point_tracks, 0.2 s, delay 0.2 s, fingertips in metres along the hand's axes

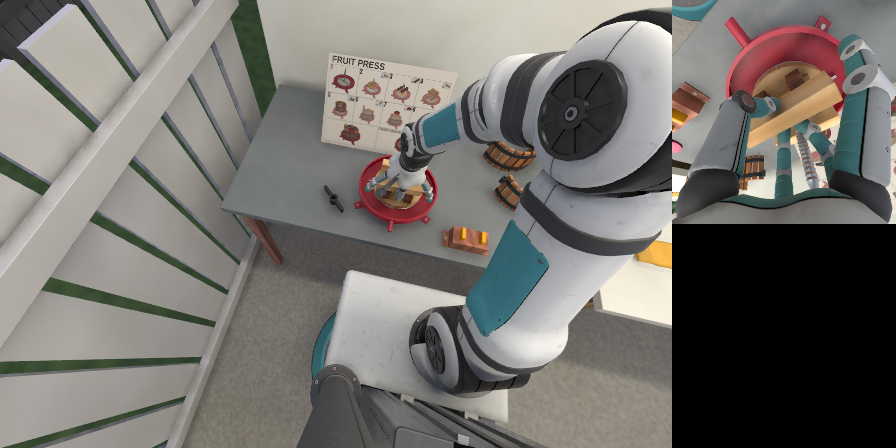R 187 -115 810, 4 24 97, 20 -95 22, 22, tips 0 -21 146, 89 -29 145, 10 14 145, -11 15 145, -89 -29 145. Base. Camera 843, 0 -42 -91
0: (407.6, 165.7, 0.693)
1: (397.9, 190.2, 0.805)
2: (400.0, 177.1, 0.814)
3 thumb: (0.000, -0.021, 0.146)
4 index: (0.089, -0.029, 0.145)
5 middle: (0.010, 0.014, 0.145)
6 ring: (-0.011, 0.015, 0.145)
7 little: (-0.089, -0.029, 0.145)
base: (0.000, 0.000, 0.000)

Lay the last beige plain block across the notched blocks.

0: (409.4, 161.8, 0.712)
1: (400.2, 183.8, 0.825)
2: (401.9, 175.6, 0.831)
3 thumb: (0.000, -0.005, 0.137)
5 middle: (0.013, 0.003, 0.141)
6 ring: (-0.014, 0.005, 0.141)
